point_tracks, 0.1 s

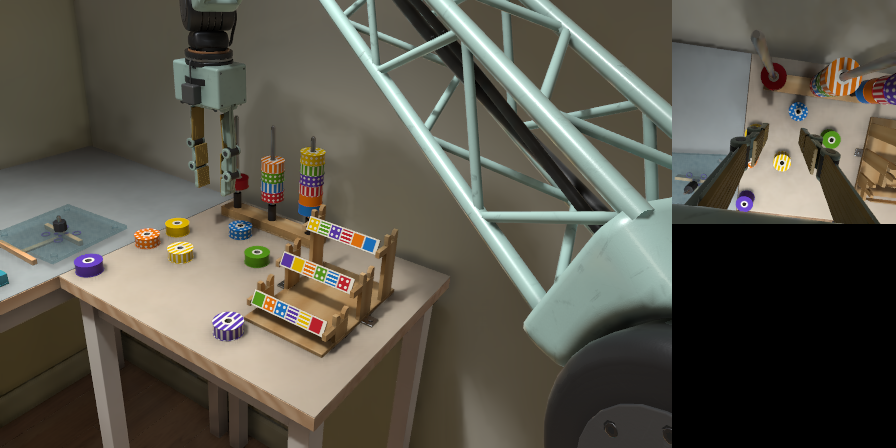R -253 -94 1188, -5 89 44, 83 28 -48, 60. Base. Camera 596, 7 -89 -44
0: (211.2, 122.0, 1.135)
1: (199.9, 173.3, 1.207)
2: (228.0, 182.8, 1.169)
base: (0.000, 0.000, 0.000)

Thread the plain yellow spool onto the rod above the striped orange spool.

0: (189.6, 131.6, 1.148)
1: (179.3, 181.5, 1.221)
2: (206.5, 191.5, 1.183)
